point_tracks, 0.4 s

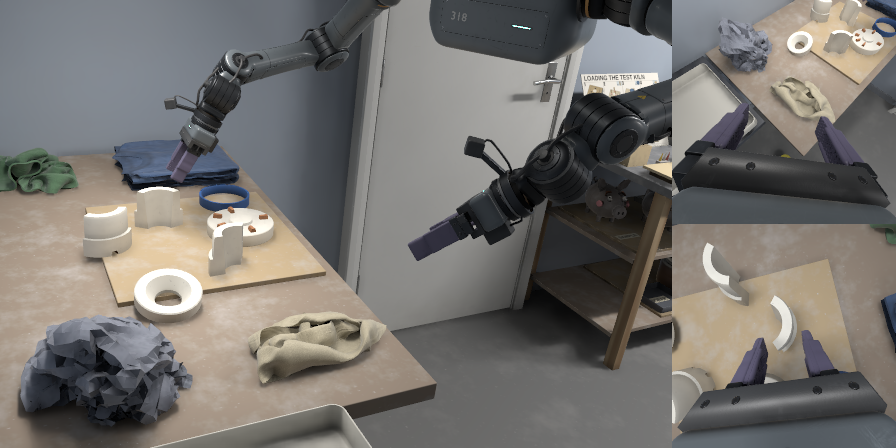R -370 -122 1593, -54 82 18, -38 -43 82, 49. L 140 24 1020, -76 45 47, 42 -21 88, 94. Base. Camera 735, 9 -90 -42
0: (201.4, 126.2, 1.572)
1: (178.0, 175.6, 1.565)
2: (172.2, 164.8, 1.622)
10: (500.2, 201.1, 0.964)
11: (440.6, 230.5, 1.070)
12: (417.6, 248.5, 0.970)
base: (0.000, 0.000, 0.000)

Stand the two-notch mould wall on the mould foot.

0: (195.3, 130.0, 1.566)
1: (170.1, 179.1, 1.562)
2: (167.4, 167.3, 1.623)
